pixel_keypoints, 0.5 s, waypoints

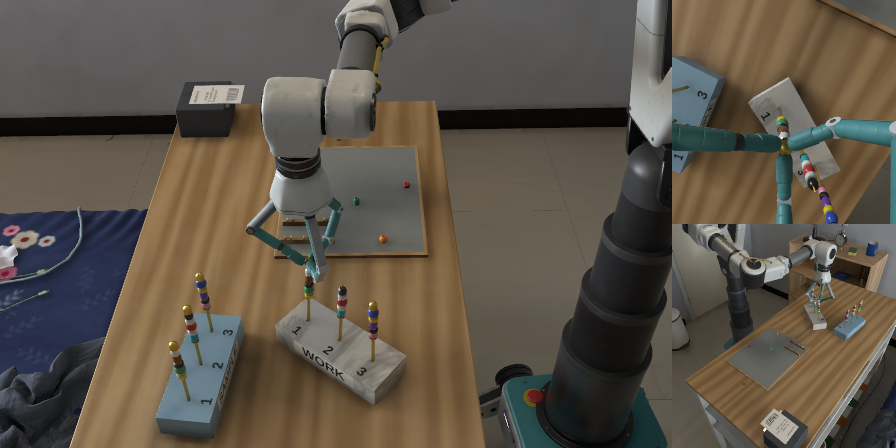R -41 75 1102, 4 75 66, 98 8 -15, 8, tips 0 -9 167, 10 5 167, -9 6 166. Base. Camera 1729, -4 -75 -66

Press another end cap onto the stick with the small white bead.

R467486503466575502479577503t500502499i495499498m503498499
